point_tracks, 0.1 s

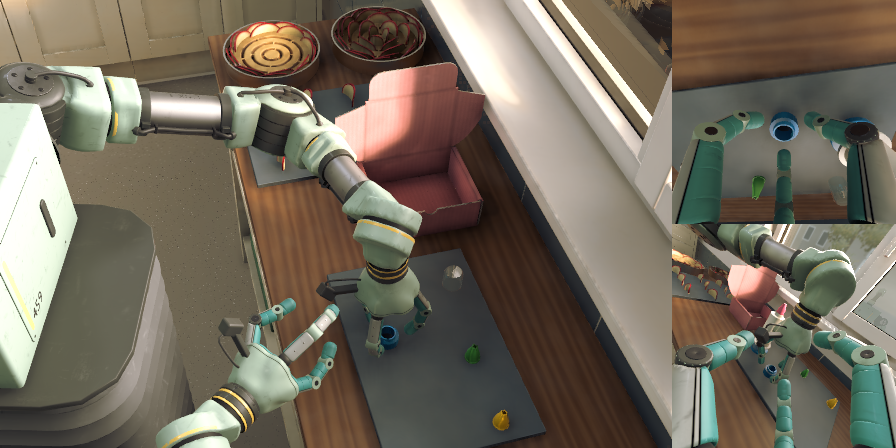R -29 136 1096, 59 -56 59, 81 44 -39, 76, tips 0 -46 147, 39 23 147, -40 23 147. L 79 165 1253, 4 68 73, -60 -57 56, 53, tips 0 35 147, 30 -17 146, -30 -17 146. Base. Camera 1839, 1 -67 -74
0: (256.6, 382.7, 1.026)
1: (285.9, 306.4, 1.115)
2: (342.2, 340.8, 1.077)
3: (0.000, -0.046, 0.147)
4: (0.039, 0.023, 0.147)
5: (-0.040, 0.023, 0.147)
10: (386.1, 280.9, 1.165)
11: (370.9, 314.2, 1.273)
12: (401.0, 344.5, 1.232)
13: (0.000, 0.035, 0.147)
14: (0.030, -0.017, 0.146)
15: (-0.030, -0.017, 0.146)
base: (0.000, 0.000, 0.000)

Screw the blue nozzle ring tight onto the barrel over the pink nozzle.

0: (256.6, 382.9, 1.025)
1: (285.7, 306.5, 1.115)
2: (342.2, 341.0, 1.077)
3: (0.000, -0.047, 0.147)
4: (0.040, 0.023, 0.147)
10: (390.4, 286.3, 1.171)
11: (371.6, 318.0, 1.280)
12: (401.5, 349.2, 1.241)
13: (0.000, 0.034, 0.146)
